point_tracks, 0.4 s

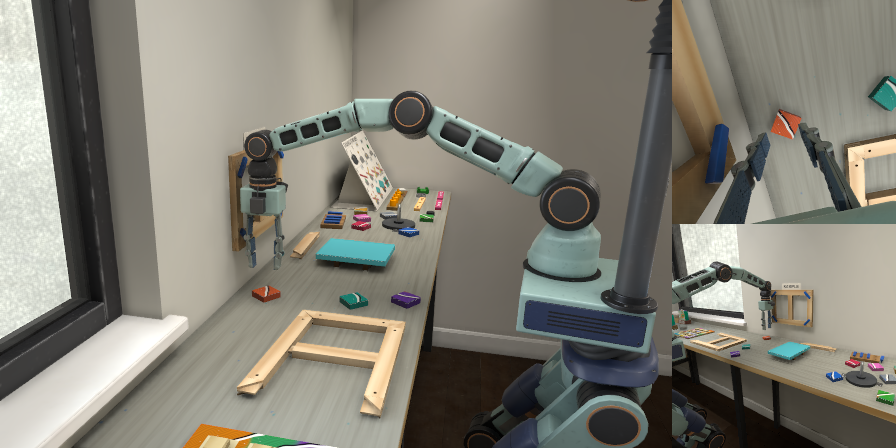R -175 86 1347, -1 96 28, 98 7 -19, 51. Base. Camera 1362, 1 -96 -28
0: (262.7, 210.9, 1.314)
1: (250.1, 257.1, 1.354)
2: (277.7, 259.4, 1.340)
base: (0.000, 0.000, 0.000)

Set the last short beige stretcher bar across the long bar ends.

0: (262.6, 211.0, 1.314)
1: (250.0, 257.1, 1.354)
2: (277.6, 259.4, 1.340)
base: (0.006, -0.050, 0.001)
